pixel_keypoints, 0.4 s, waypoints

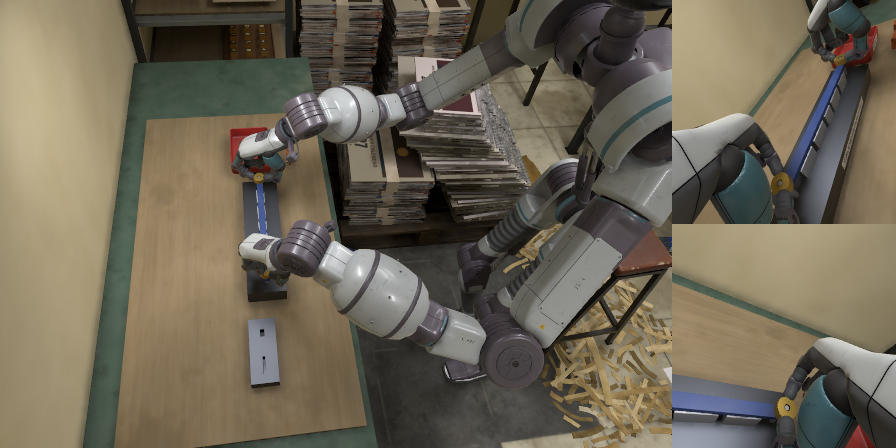R -199 -117 1381, -6 62 78, -97 -23 11, 10, tips 22 36 133, 27 77 135, 9 54 82. L -162 115 1208, -7 61 79, 85 45 -28, 9, tips 25 -37 133, 26 -78 135, 9 -54 82. Camera 1126, 6 -60 -80

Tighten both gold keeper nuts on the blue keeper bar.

R420381499429435498416428501t500500500i499500500m500500502 L426529500433581500422568503t500500500i500499500m500500502
